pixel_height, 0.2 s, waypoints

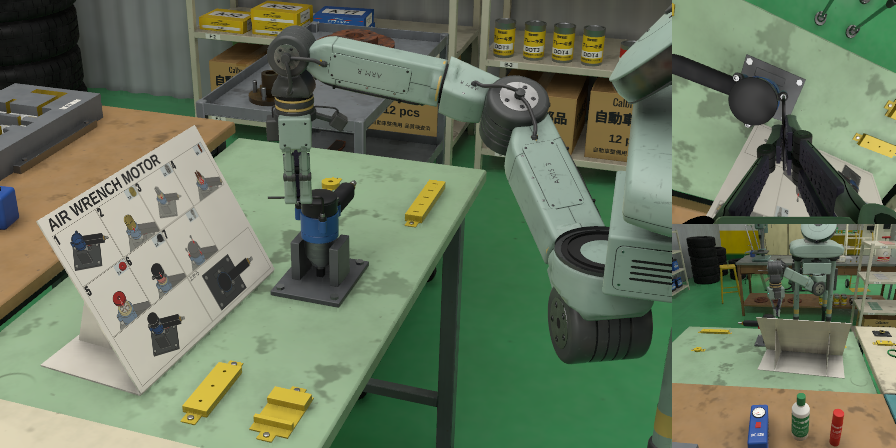R -74 712 1543, 1 100 -1, 2 -1 -100, 3. Base. Camera 905, -1 45 89, 100 1 0

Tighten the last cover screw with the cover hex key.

R298191193500506501498
